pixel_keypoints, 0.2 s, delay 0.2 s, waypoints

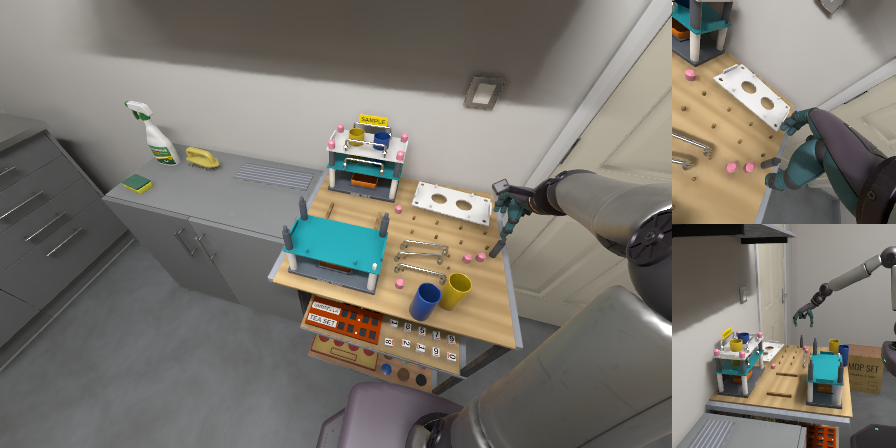R 432 -10 688, 1 64 77, 28 -74 61, 73, tips 15 3 125, 24 91 125, 7 90 125, -10 40 66, -21 39 60. Base. Camera 1518, 0 -66 -75

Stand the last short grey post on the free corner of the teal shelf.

R694468576672531573669496560t500499500i500500500m500500500l499500500 B500500500
